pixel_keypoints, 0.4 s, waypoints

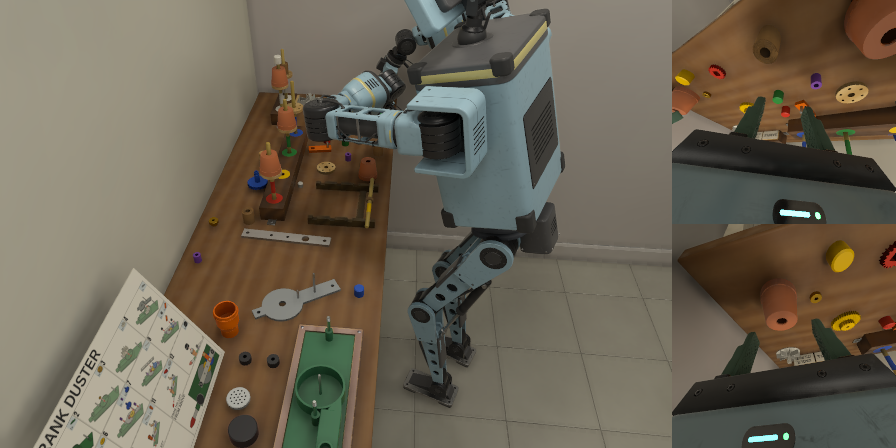R 151 -505 2068, -45 64 62, -12 65 -75, 74. L 96 -317 1816, -32 46 83, -70 48 -53, 51. Base. Camera 1877, -2 -76 -65

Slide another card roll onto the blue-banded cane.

R555259500 L555337517534375520550364516 B500500500
